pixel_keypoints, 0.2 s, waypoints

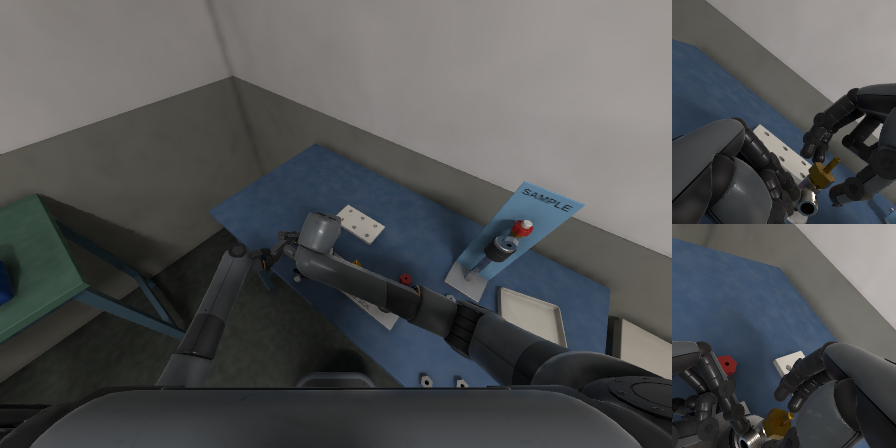R -33 51 685, 0 61 79, 17 -78 61, 39, tips 17 19 124, 26 75 125, 6 74 125, -13 40 66. L -68 80 713, 96 26 12, -13 78 -61, 0, tips 23 -44 81, 24 -48 124, 6 -44 75, -13 -40 67. Base. Head 0 52. Camera 696, 0 -62 -79

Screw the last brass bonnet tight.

R487486497490537493487510501t500499500i500501500m500500500r500500501 L441522501477540500478532500t500500499i500500500m500500500r500500500 B500500500 E498500
